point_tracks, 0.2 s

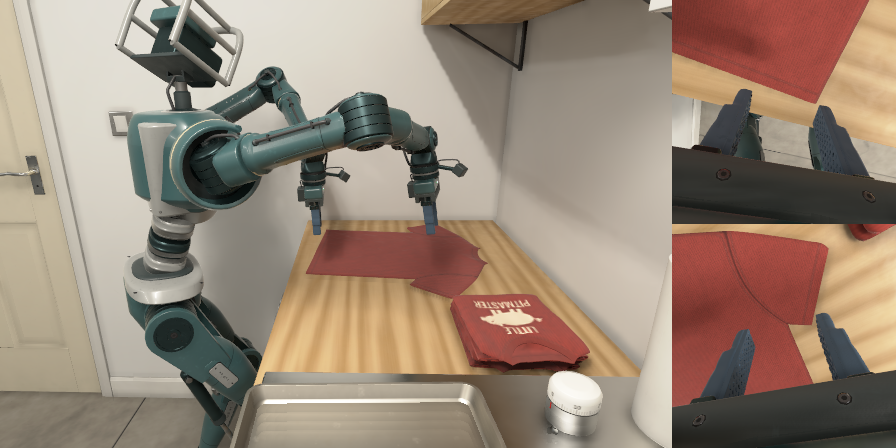R 237 3 1057, 18 95 27, -31 31 -90, 55. L -51 6 1180, 6 94 33, 0 33 -94, 56. Base. Camera 1329, -1 -95 -32
0: (425.0, 176.5, 1.025)
1: (432.7, 219.4, 1.091)
2: (429.3, 229.0, 1.023)
10: (313.0, 182.9, 1.140)
11: (315.9, 230.1, 1.145)
12: (316.9, 220.8, 1.216)
base: (0.000, 0.000, 0.000)

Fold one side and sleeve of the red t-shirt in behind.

0: (430.3, 191.9, 1.021)
1: (439.2, 234.6, 1.081)
2: (433.6, 244.3, 1.022)
10: (312.3, 193.1, 1.138)
11: (314.5, 239.9, 1.145)
12: (316.3, 231.0, 1.209)
base: (0.000, 0.000, 0.001)
